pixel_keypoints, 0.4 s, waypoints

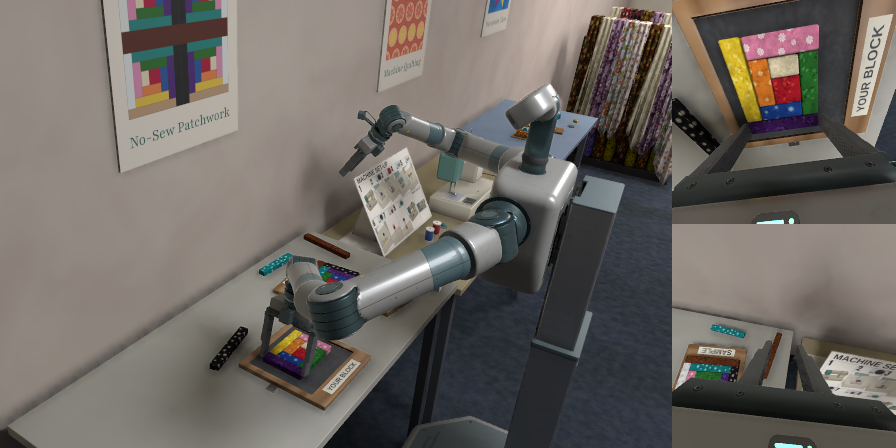R 39 -188 2103, -55 57 61, 49 -37 79, 45. L -137 363 1615, -19 95 25, 85 29 -45, 124. Base. Camera 1106, 7 -89 -46

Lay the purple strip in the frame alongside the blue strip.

R530384500 L456641500471719499426686501 B500500500
